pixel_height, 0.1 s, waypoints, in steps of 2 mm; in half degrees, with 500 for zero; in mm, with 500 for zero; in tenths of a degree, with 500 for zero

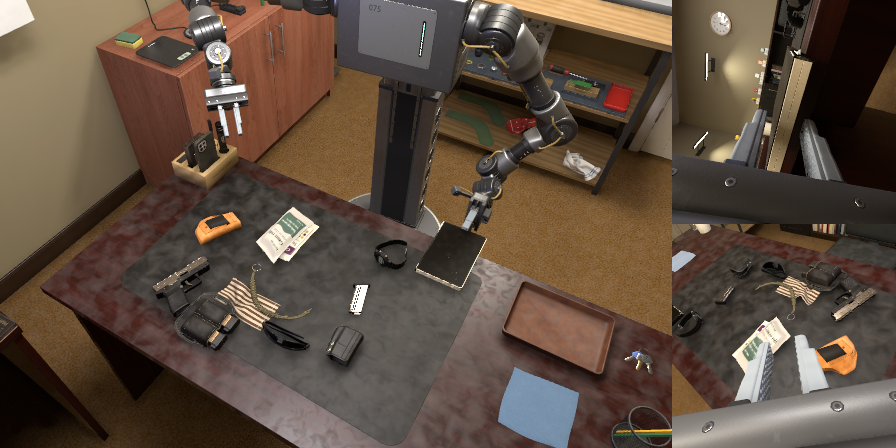R -270 860 1112, 21 57 -79, -97 0 -26, 24. L 384 1133 1001, -50 -3 -87, -1 100 -2, 36. Base. Camera 1890, 0 74 67, 100 -1 0

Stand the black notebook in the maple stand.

R232131515499500501500 L462234379500500500497 B500500500
